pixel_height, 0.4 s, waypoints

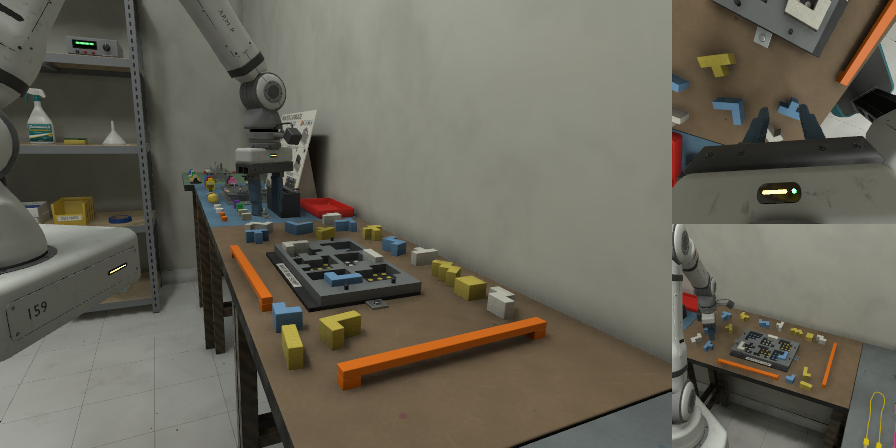R -138 148 785, 1 100 0, -63 1 -78, 43. Camera 221, 0 22 98, 100 -2 0

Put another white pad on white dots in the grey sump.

R251206063499463501500
